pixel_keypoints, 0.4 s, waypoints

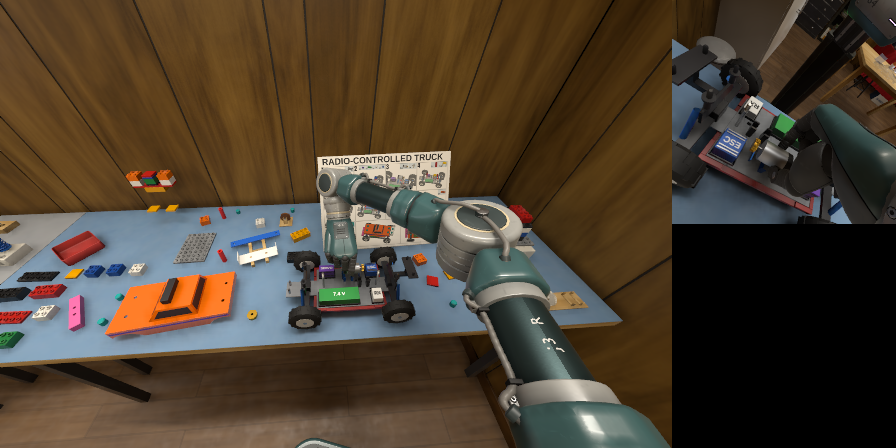R 34 113 594, 7 75 66, 6 65 -76, 12, tips 16 27 124, 16 64 125, 7 45 63, -10 43 56, -22 42 51. Base. Camera 1392, 0 -74 -68

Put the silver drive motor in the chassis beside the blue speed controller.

R510517514511561504511570520t502519495i502484495m500500500r500499500l500500500 B500500500
